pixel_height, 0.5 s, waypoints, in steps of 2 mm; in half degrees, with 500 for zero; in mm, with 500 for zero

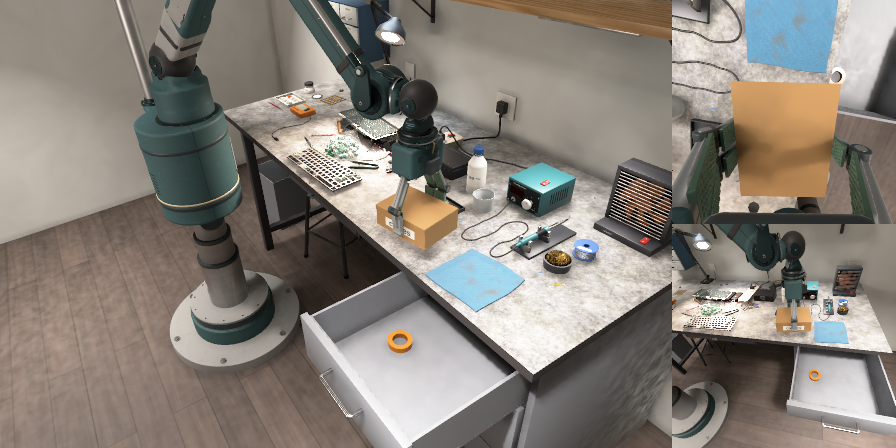R 141 700 1013, 0 100 0, -76 0 -65, 121. Camera 1543, -5 57 82, 100 9 0

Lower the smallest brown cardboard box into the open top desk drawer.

R418263422501512500488
